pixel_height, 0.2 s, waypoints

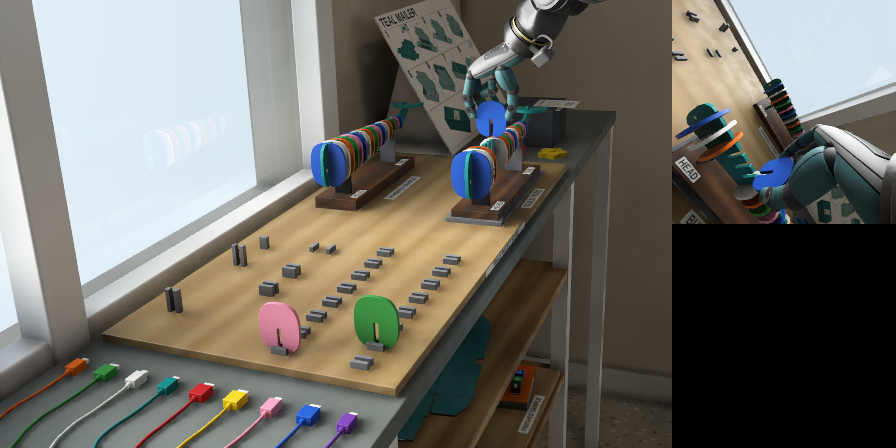R 215 297 1288, 10 96 25, -90 -2 44, 27, tips 13 13 104, 13 65 106, 5 38 52. Base. Camera 457, -2 34 94, 100 6 0

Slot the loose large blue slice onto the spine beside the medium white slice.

R489115155500500500485t501519497i502481497m500500501 B500500500
